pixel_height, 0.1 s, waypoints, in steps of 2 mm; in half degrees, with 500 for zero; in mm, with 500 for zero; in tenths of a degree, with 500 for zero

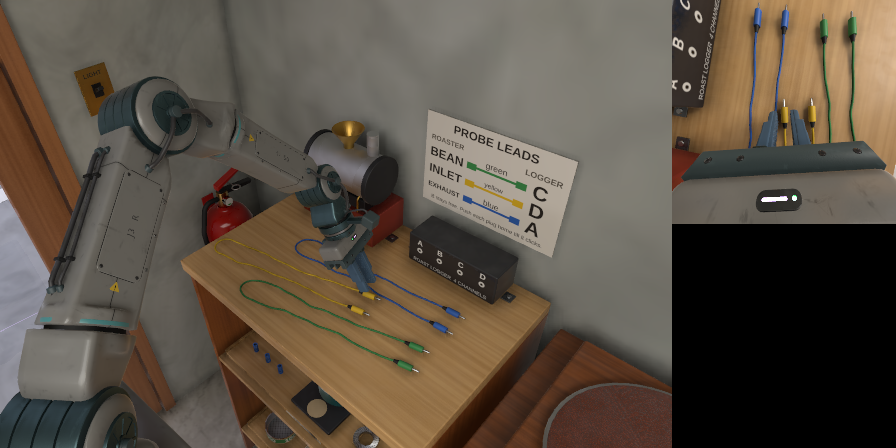R 20 737 733, 37 90 -21, -50 0 -87, 18. Base. Camera 1629, -3 63 78, 100 5 0

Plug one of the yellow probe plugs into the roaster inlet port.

R365289434500504500499 B500500500
